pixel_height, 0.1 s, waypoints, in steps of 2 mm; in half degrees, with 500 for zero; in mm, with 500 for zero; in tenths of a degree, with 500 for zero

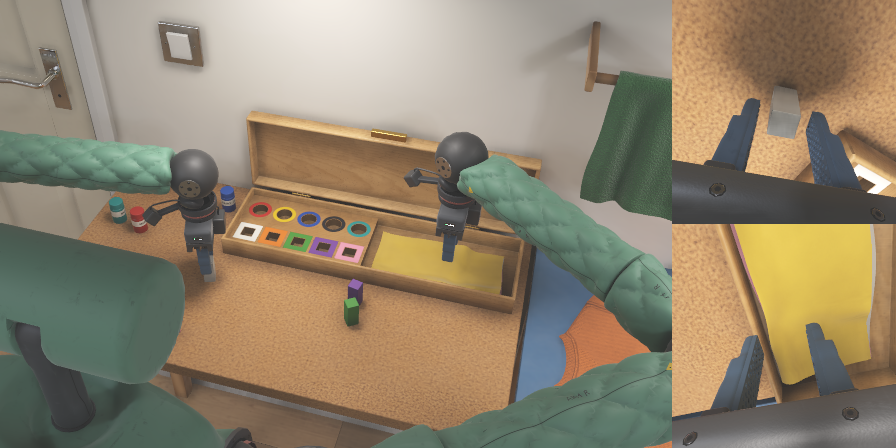R 211 974 1024, 1 100 2, 28 -3 96, 36. L -249 1029 1047, 0 100 0, -7 0 100, 39. Base. Camera 1882, 0 67 74, 100 0 0

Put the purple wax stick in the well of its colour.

R444245457499500500500 L206261422500500500500 B500500500
